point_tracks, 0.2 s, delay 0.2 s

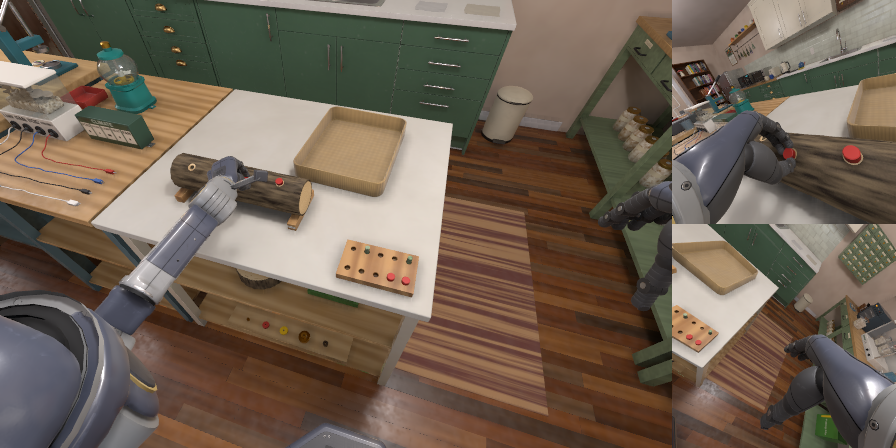R 349 39 367, 0 65 76, 27 -73 62, 96, tips 15 -12 123, 21 106 124, 4 106 125, -13 107 122, -28 104 102. L -245 -118 820, 14 14 98, 41 90 -18, 12, tips 16 -32 124, 24 -60 125, 6 -59 125, -10 -43 56, -22 -42 51. Camera 670, 0 -64 -77
0: (722.1, 179.8, 0.275)
1: (642.5, 297.8, 0.331)
2: (611.5, 219.9, 0.403)
3: (0.015, -0.012, 0.123)
4: (0.021, 0.106, 0.124)
5: (0.004, 0.106, 0.125)
6: (-0.013, 0.107, 0.122)
7: (-0.028, 0.104, 0.102)
10: (221.5, 164.7, 0.702)
11: (246.0, 184.4, 0.817)
12: (241.8, 174.0, 0.822)
13: (0.016, -0.032, 0.124)
14: (0.024, -0.060, 0.125)
15: (0.006, -0.059, 0.125)
16: (-0.010, -0.043, 0.056)
17: (-0.022, -0.042, 0.051)

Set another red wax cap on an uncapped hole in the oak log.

0: (722.6, 180.1, 0.275)
1: (642.8, 298.0, 0.331)
2: (611.9, 220.0, 0.403)
10: (221.3, 164.6, 0.700)
11: (246.3, 185.1, 0.815)
12: (241.4, 173.1, 0.822)
13: (0.016, -0.029, 0.124)
14: (0.024, -0.063, 0.125)
15: (0.007, -0.062, 0.125)
16: (-0.010, -0.043, 0.055)
17: (-0.021, -0.041, 0.051)
